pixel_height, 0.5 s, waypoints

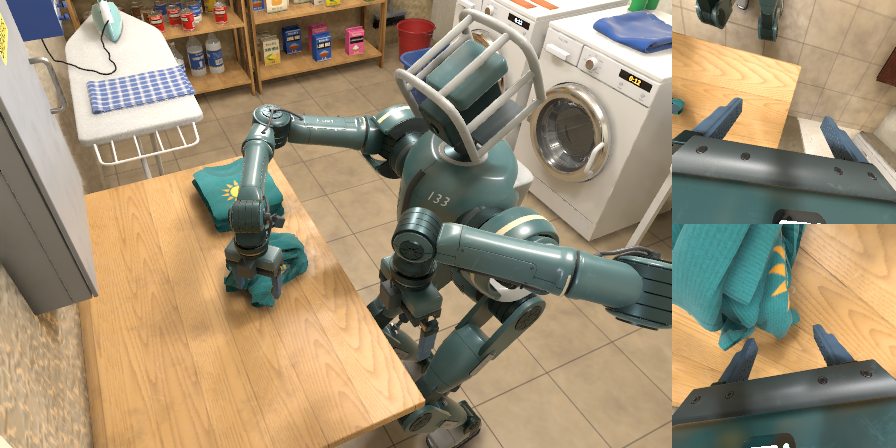R -173 866 737, 0 100 0, 94 0 -33, 78. L 112 707 520, 0 100 0, 42 0 -91, 110. Base. Camera 928, 0 68 74, 100 0 0

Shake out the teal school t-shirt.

R259298022500498500500 L403324221 B500500500
